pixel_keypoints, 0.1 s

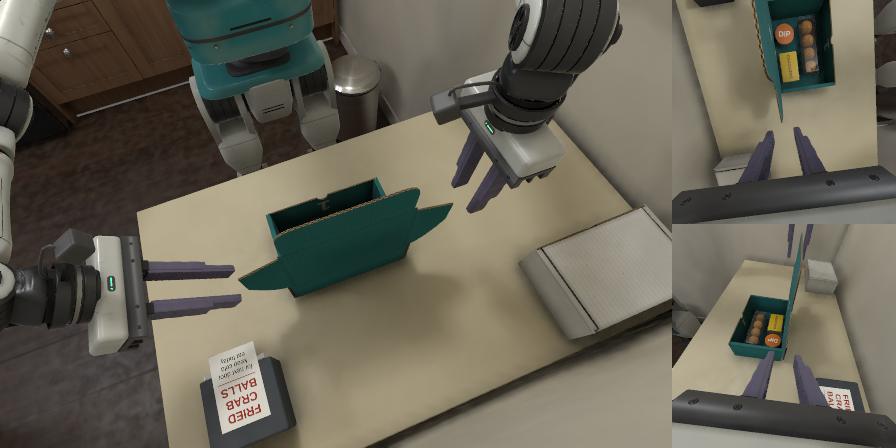R -159 91 509, 70 8 71, 34 84 -43, 36. L 199 -48 521, 5 44 90, -34 -84 43, 36. Camera 1471, -5 -44 -90

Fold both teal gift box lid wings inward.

R316598529397566524406617526 L644388517610440513627485514
